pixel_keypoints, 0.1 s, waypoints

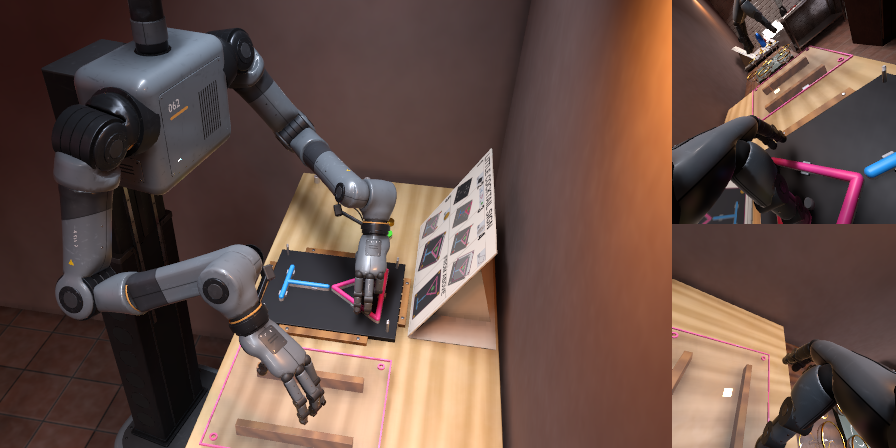R -80 274 1039, -1 80 60, 80 36 -48, 96, tips 17 -13 122, 29 106 123, 6 107 125, -18 107 121. L 63 154 1400, -2 81 59, 8 -59 81, 93, tips 17 8 123, 29 -102 125, 6 -102 124, -13 -40 67. Base. Camera 1006, 1 -81 -59

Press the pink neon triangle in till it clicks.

R449667500427715500479765500t500500500i500500500m500500500r500500500 L528536503524575501528621505t500499500i500500500m500501500r500500499 B500500500
